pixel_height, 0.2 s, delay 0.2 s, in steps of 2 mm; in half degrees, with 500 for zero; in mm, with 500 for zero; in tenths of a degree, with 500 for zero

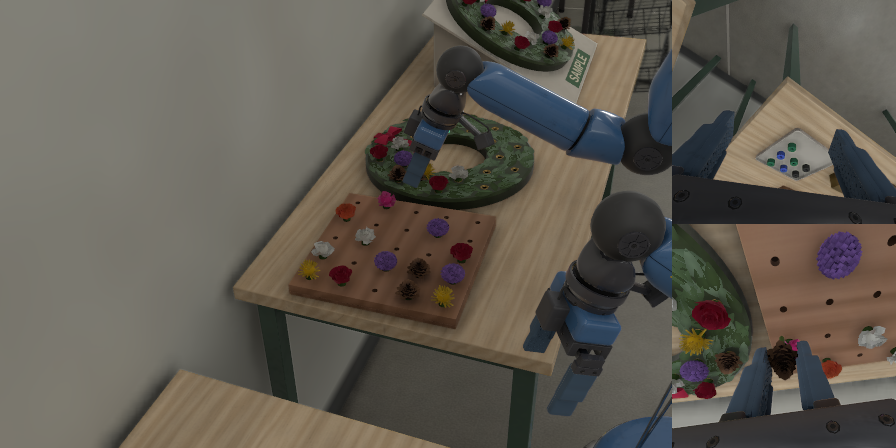R 88 769 1213, -33 94 12, -34 0 -94, 27. L 209 731 682, -30 95 -2, 8 0 -100, 94. Base. Camera 1618, -4 58 81, 100 7 0

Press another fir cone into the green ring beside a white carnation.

R459159424500504499498 L548372443 B500500500
